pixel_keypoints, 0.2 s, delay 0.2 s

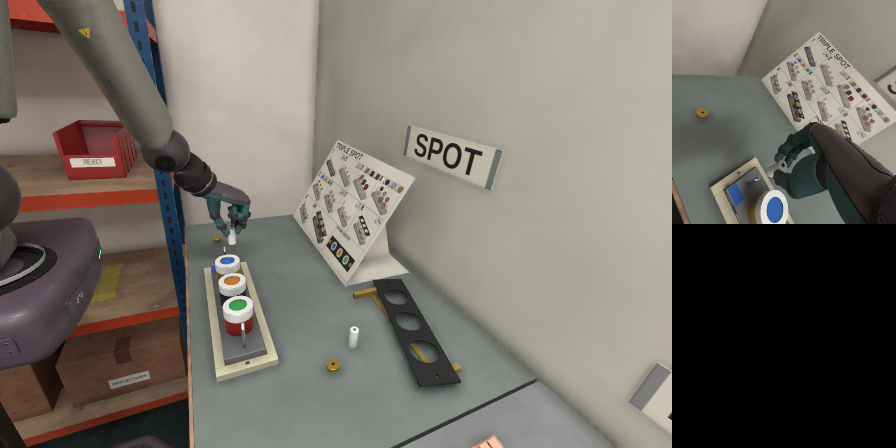R -246 12 725, -4 89 46, 62 -34 71, 8, tips 14 36 124, 24 59 125, 6 59 125, -10 41 57, -22 41 51. Base. Camera 472, 7 -90 -43

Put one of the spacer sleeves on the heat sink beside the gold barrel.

R380431492383507496390502488t501510497i499494498m500495498r499501499l500501499 B500500500
